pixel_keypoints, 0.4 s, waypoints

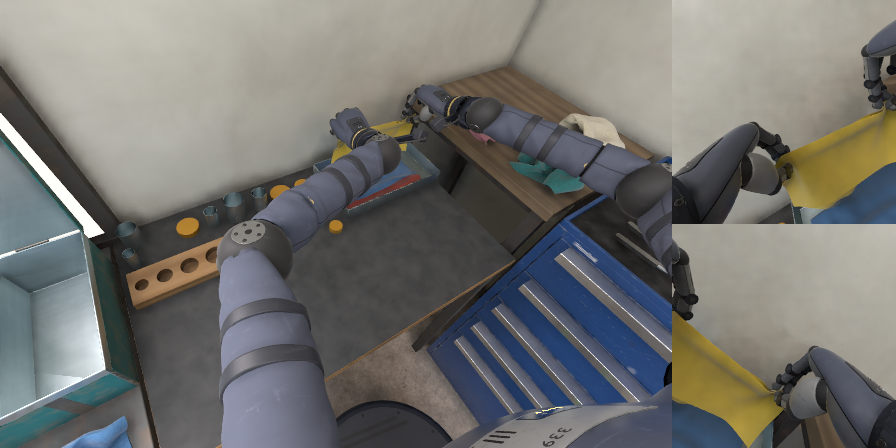R 192 -286 848, -34 17 92, -39 -92 2, 0, tips 14 39 124, 24 51 126, 6 53 124, -10 43 56, -22 42 51. L 32 -215 785, -15 8 98, 34 94 -2, 0, tips 16 -44 122, 23 -57 125, 6 -56 123, -10 -43 56, -22 -42 51. Base. Camera 665, 8 -60 -80

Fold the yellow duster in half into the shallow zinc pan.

R585302550560339544558329543t502517493i496489495m500493496r500500500l500500500 L511338556503368548501357547t501490496i498508497m500506497r500500500l500500500 B500500500
